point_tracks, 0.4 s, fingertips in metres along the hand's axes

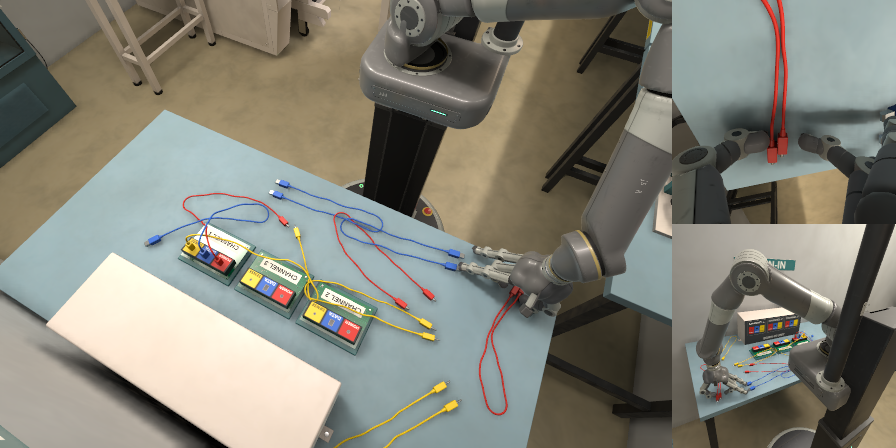R 423 164 868, -5 41 91, -75 -62 24, 34, tips 0 -30 157, 30 125 157, 0 28 160, -30 122 159. Base. Camera 839, 1 -49 -87
0: (539.1, 277.7, 0.759)
1: (521.0, 298.9, 0.862)
2: (501.3, 283.9, 0.875)
3 thumb: (0.000, -0.030, 0.157)
4 index: (0.030, 0.125, 0.157)
5 middle: (0.000, 0.028, 0.160)
6 ring: (-0.030, 0.122, 0.159)
base: (0.000, 0.000, 0.000)

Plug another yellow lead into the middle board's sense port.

0: (544.0, 270.4, 0.768)
1: (525.5, 292.2, 0.871)
2: (505.8, 277.4, 0.884)
3 thumb: (0.000, -0.030, 0.158)
6 ring: (-0.030, 0.125, 0.156)
